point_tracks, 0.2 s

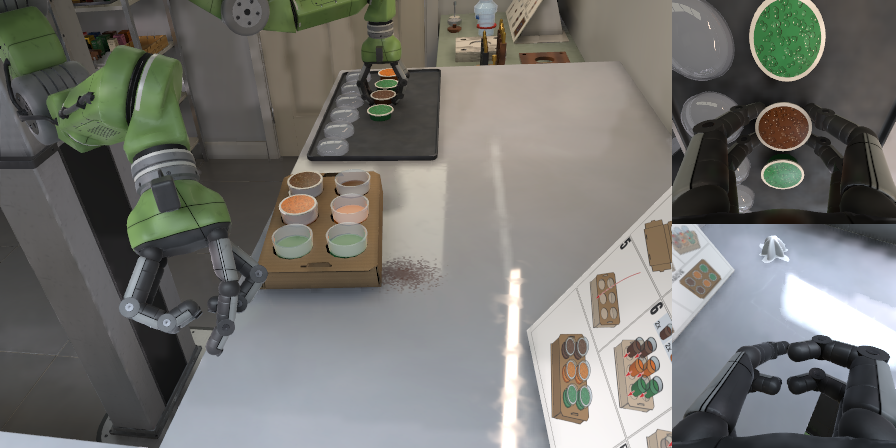R -113 106 509, 31 94 -16, -93 27 -23, 0, tips 0 0 147, 18 11 108, -18 11 108, -18 -11 108. L 116 -311 1361, 9 82 56, 98 2 -19, 42, tips 19 30 146, 18 -28 146, -18 -28 146, -18 28 146. Base. Camera 545, -9 -82 -56
0: (177.0, 216.6, 0.529)
1: (222.5, 336.0, 0.512)
2: (200.9, 343.0, 0.507)
3: (0.000, 0.000, 0.147)
4: (0.018, 0.011, 0.108)
5: (-0.018, 0.011, 0.108)
6: (-0.018, -0.011, 0.108)
10: (380.3, 46.6, 1.294)
11: (395.2, 95.4, 1.355)
12: (370.0, 96.0, 1.367)
13: (0.019, 0.030, 0.146)
14: (0.018, -0.028, 0.146)
15: (-0.018, -0.028, 0.146)
16: (-0.018, 0.028, 0.146)
base: (0.000, 0.000, 0.000)

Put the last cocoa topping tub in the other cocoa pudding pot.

0: (176.8, 216.5, 0.528)
1: (222.3, 336.0, 0.512)
2: (200.7, 343.0, 0.507)
4: (0.018, 0.011, 0.109)
10: (380.3, 46.5, 1.293)
11: (391.2, 95.4, 1.357)
12: (374.0, 95.9, 1.365)
13: (0.019, 0.023, 0.145)
14: (0.018, -0.018, 0.144)
15: (-0.018, -0.018, 0.144)
16: (-0.018, 0.018, 0.144)
